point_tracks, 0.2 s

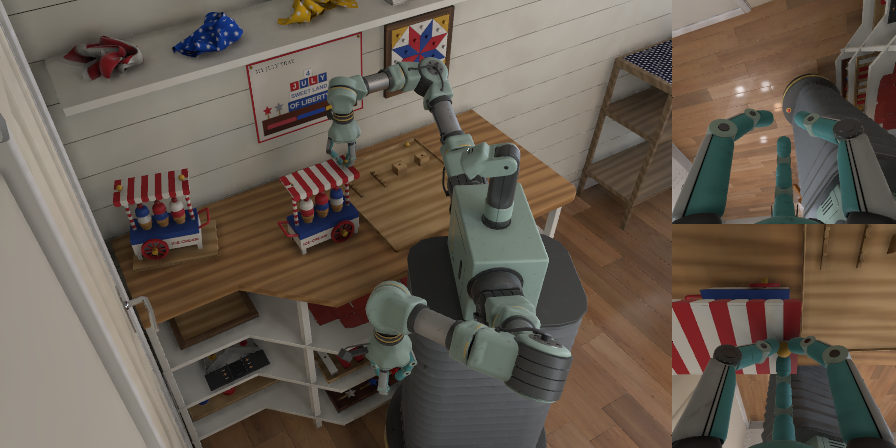R 29 -193 1853, 5 73 68, 100 -2 -6, 13, tips 0 -15 146, 13 7 146, -12 6 146. L 110 323 1284, 5 73 68, -70 -46 55, 30, tips 0 23 147, 20 -11 146, -20 -12 147. Base. Camera 1395, -4 -73 -68
0: (342.9, 126.6, 1.771)
1: (339.2, 159.7, 1.854)
2: (350.0, 159.5, 1.852)
3: (0.000, -0.015, 0.146)
4: (0.013, 0.007, 0.146)
5: (-0.012, 0.006, 0.146)
10: (387.7, 342.3, 1.202)
11: (378.2, 369.2, 1.298)
12: (395.8, 383.5, 1.270)
13: (0.000, 0.023, 0.147)
14: (0.020, -0.011, 0.146)
15: (-0.020, -0.012, 0.147)
base: (0.000, 0.000, 0.000)

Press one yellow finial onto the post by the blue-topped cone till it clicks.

0: (342.9, 127.3, 1.773)
1: (341.3, 160.3, 1.855)
2: (347.9, 160.2, 1.854)
3: (0.000, -0.006, 0.141)
4: (0.004, -0.001, 0.140)
5: (-0.004, 0.001, 0.142)
10: (387.6, 342.5, 1.202)
11: (378.1, 369.3, 1.298)
12: (395.8, 383.6, 1.270)
14: (0.020, -0.011, 0.147)
